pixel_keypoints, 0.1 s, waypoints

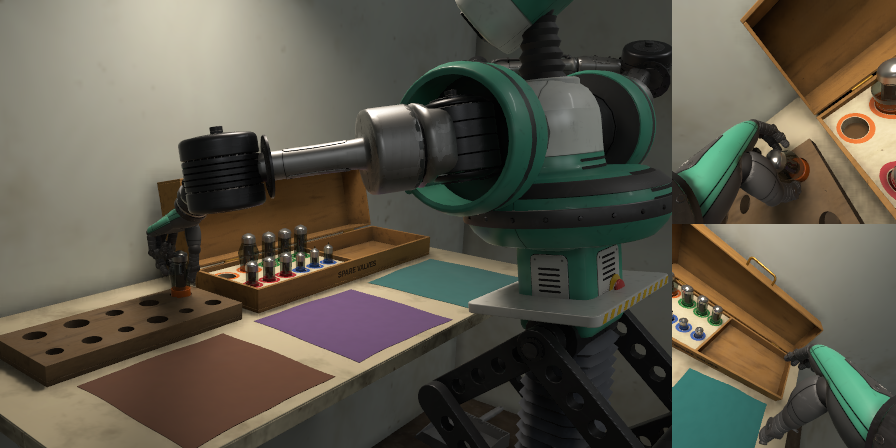R 211 -145 1493, -2 98 21, -73 -16 66, 96, tips 15 -12 123, 21 106 124, 4 106 125, -13 107 122, -28 104 102. L -292 88 1228, -3 98 21, 77 16 -62, 52, tips 15 -14 125, 24 -80 125, 6 -81 125, -10 -40 66, -22 -40 59. Base. Camera 1209, 2 -98 -21

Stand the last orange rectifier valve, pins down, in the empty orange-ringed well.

R594324500 L343474500353573504334564496t500493500i500509500m500510500r500500500l500500499 B500500500
